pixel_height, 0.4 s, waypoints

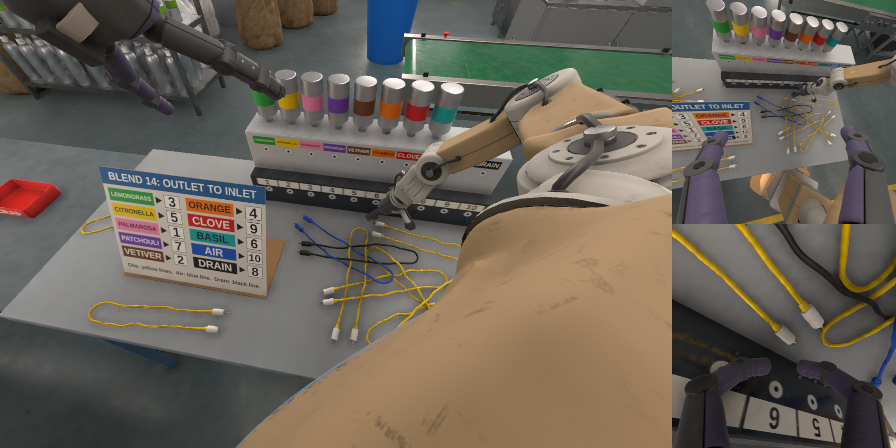R 138 657 542, -18 91 36, -89 0 -45, 26, tips 0 -21 130, 0 21 130. L -133 151 288, 33 82 48, 94 -25 -22, 126, tips 0 75 146, 0 -74 147. Base. Head -45 52. Camera 706, 0 79 61, 100 0 0

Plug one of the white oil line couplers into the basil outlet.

R377225000500498500499t500500500i500500500 L211097555500500500500 B500500500
